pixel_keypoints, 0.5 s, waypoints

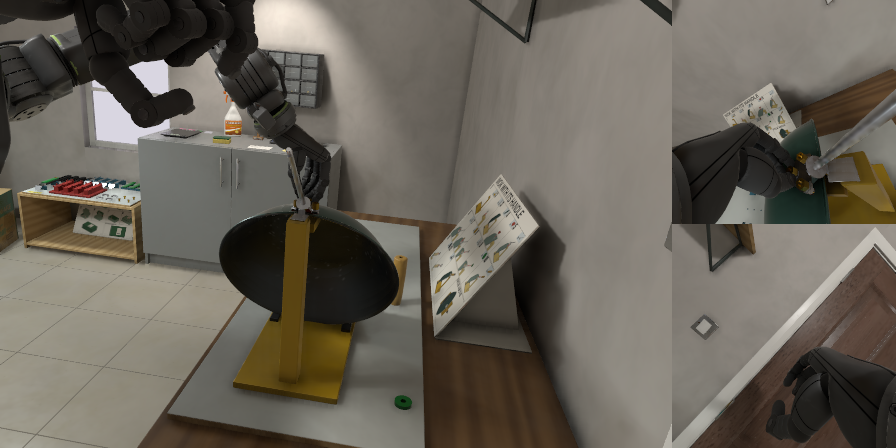R -63 -65 257, 57 80 18, 81 -51 -30, 11, tips 14 23 91, 14 56 92, 5 36 62, -8 34 55, -17 33 50. L -45 -42 787, -8 94 33, -93 5 -37, 2, tips 12 -32 104, 18 -50 106, 4 -44 104, -10 -41 102, -23 -44 92. Base. Camera 538, 8 -94 -33

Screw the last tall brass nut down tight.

R223081501354339503403280498t500500500i501499500m500500500r500500500l500500499 L476344500466459501476458498t503482493i498513495m500501499r500500500l500501500 B500500500
